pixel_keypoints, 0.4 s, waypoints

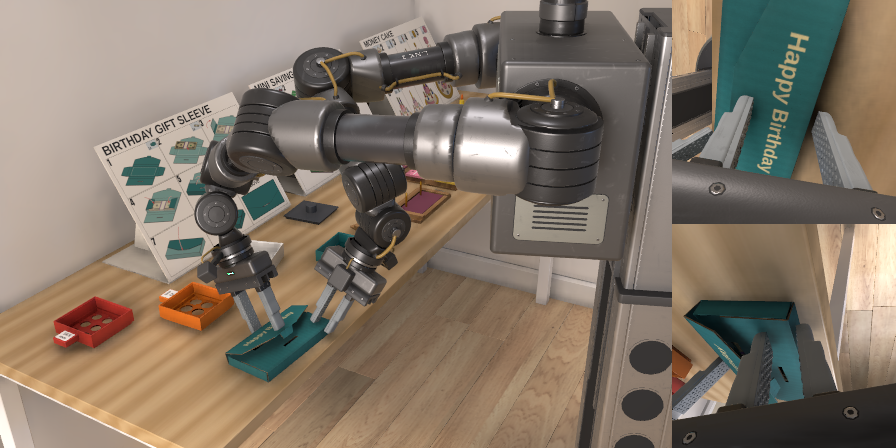R -20 167 1285, -47 84 27, 76 54 -36, 21. L -120 170 1271, 38 91 15, -71 19 68, 49. Base. Camera 736, -4 -90 -43

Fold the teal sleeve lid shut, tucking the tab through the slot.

R519562502481639501497657503 L405552495418650498446646498 B500500500
